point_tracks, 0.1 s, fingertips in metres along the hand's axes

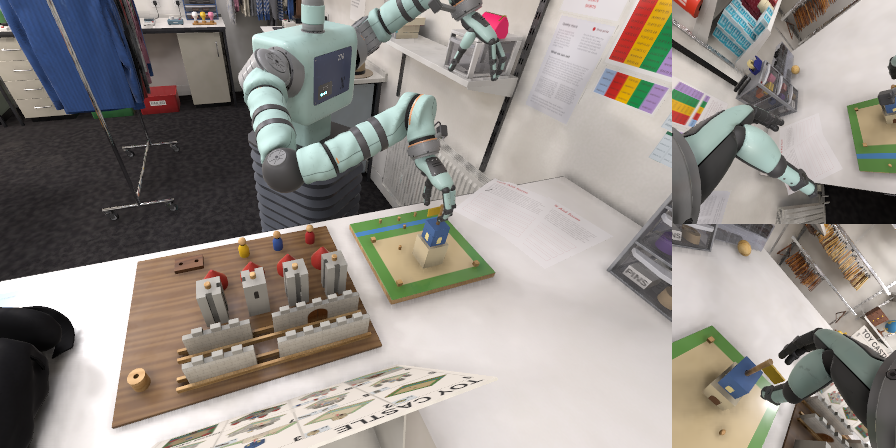R 214 -33 709, 2 77 64, 39 58 -72, 45, tips 13 10 105, 18 68 106, 4 68 105. L 313 -349 755, -3 76 65, -82 -39 42, 81, tips 13 10 103, 18 -89 104, 3 -90 105. Base. Camera 1567, 4 -76 -65
0: (444.9, 157.4, 0.633)
1: (425.5, 199.5, 0.733)
2: (444.0, 216.0, 0.686)
3 thumb: (0.013, 0.010, 0.105)
4 index: (0.018, 0.068, 0.106)
5 middle: (0.004, 0.068, 0.105)
10: (489.6, 8.4, 0.677)
11: (450.6, 66.1, 0.776)
12: (494.2, 74.9, 0.733)
13 thumb: (0.013, 0.010, 0.103)
14 index: (0.018, -0.089, 0.104)
15 middle: (0.003, -0.090, 0.105)
base: (0.000, 0.000, 0.000)

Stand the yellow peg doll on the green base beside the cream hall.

0: (446.1, 148.1, 0.618)
1: (425.8, 192.4, 0.717)
2: (445.5, 208.7, 0.671)
4 index: (0.018, 0.068, 0.105)
10: (489.6, 8.2, 0.676)
11: (450.6, 65.9, 0.775)
12: (494.3, 74.8, 0.733)
